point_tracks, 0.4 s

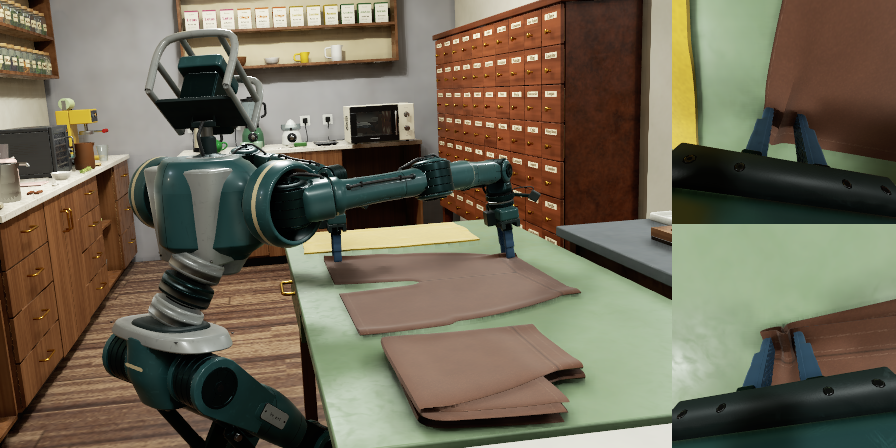R 435 70 1779, 18 96 20, 12 19 -98, 25. L 3 84 1850, 6 98 18, 11 17 -98, 27. Base. Camera 1238, -6 -98 -18
0: (500.2, 204.8, 1.754)
1: (503.4, 248.6, 1.801)
2: (509.8, 252.6, 1.757)
10: (333.4, 209.9, 1.829)
11: (337.0, 256.7, 1.828)
12: (335.0, 252.9, 1.873)
base: (0.000, 0.000, 0.000)

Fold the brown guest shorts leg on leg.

0: (501.2, 206.5, 1.751)
1: (504.7, 250.7, 1.794)
2: (509.9, 254.1, 1.758)
10: (333.4, 211.4, 1.826)
11: (336.8, 257.9, 1.829)
12: (335.2, 254.7, 1.867)
